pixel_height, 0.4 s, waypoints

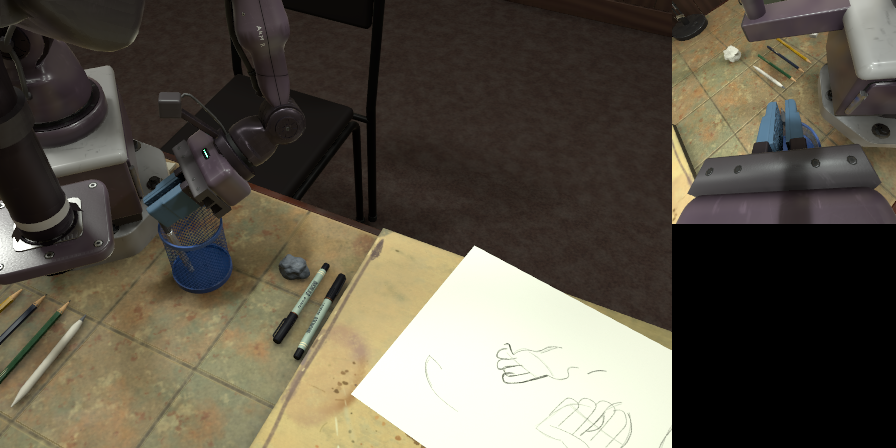R -223 562 533, -82 43 -39, -43 0 90, 8. Camera 700, -1 74 67, 100 2 0

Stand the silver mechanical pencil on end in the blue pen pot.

R162208137500500500536
